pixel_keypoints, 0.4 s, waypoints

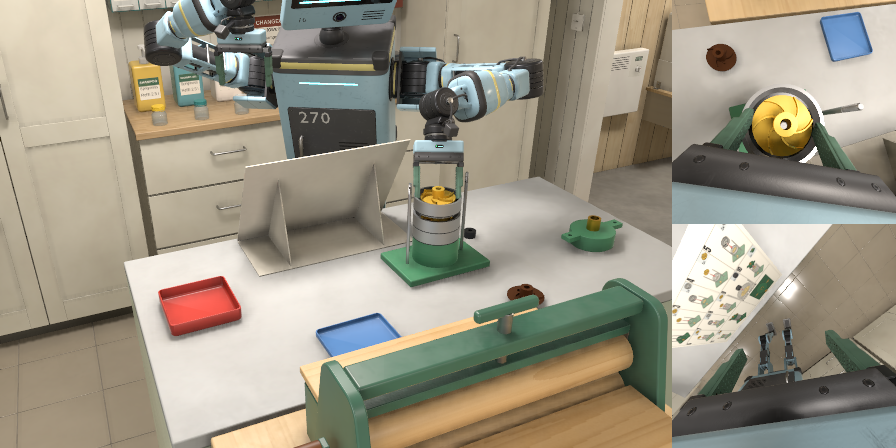R -226 -357 1599, 2 89 45, -98 -6 17, 110. L 235 -70 1482, -2 100 -6, -100 -2 4, 82. Base. Camera 794, -2 -89 -45

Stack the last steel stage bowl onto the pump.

R405211500 L600378502576454501624455501 B500500500
